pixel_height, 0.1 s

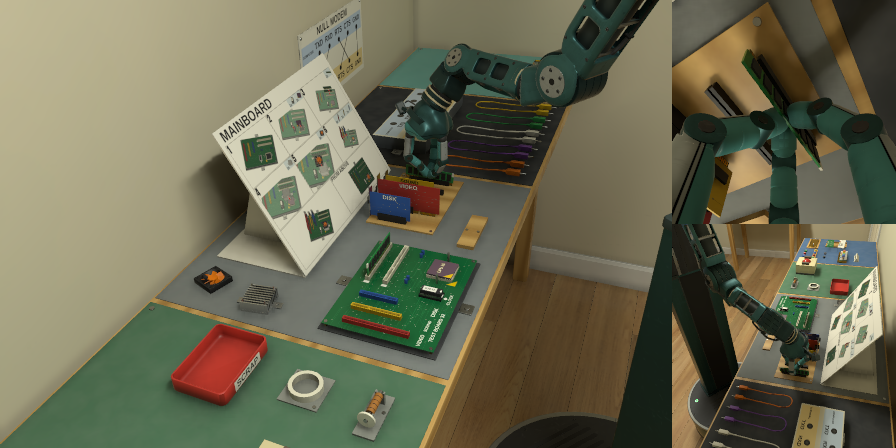R 154 690 1262, 1 100 0, 100 -1 8, 0, tips 0 -5 149, 9 5 152, -6 3 150. Base. Camera 723, -4 54 84, 100 7 0

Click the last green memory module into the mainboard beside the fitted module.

R428165045500498500554t500532471i456474445m540477450 B500500500
